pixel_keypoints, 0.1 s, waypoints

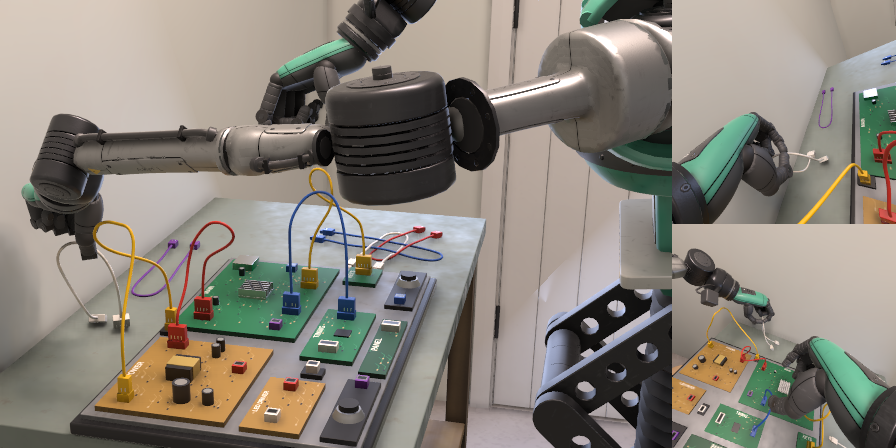R -46 -88 1141, -10 99 -4, -96 -9 25, 32, tips 15 14 124, 15 79 125, 6 44 74, -10 40 66, -22 39 60. L -284 29 1119, -3 79 61, 37 57 -73, 0, tips 17 -40 107, 19 -52 109, 7 -44 68, -10 -40 60, -21 -40 55. Base. Camera 514, 0 -95 -32

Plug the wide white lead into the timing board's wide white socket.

R470233499483388499437382500t500500500i500500500m500499500r500500500l501500500 L243361498254497504254479504t501492495i502508495m500500499r500499497l500500498 B500501500
